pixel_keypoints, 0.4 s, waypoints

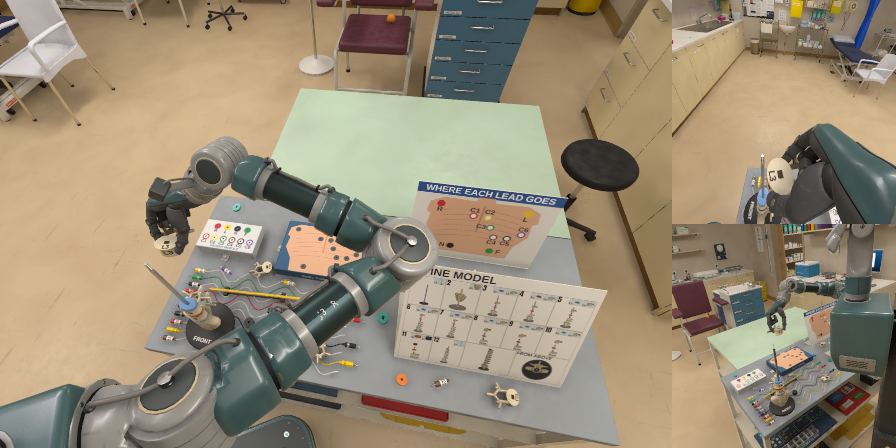R -325 36 654, -21 86 46, -88 -37 30, 23, tips 15 21 124, 15 73 125, 6 45 63, -10 42 56, -22 42 51. Base. Camera 969, -5 -58 -82

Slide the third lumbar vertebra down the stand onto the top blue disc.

R310440507313523516306513513t504522495i503478494m500500500r500501500l500500500 B500500500
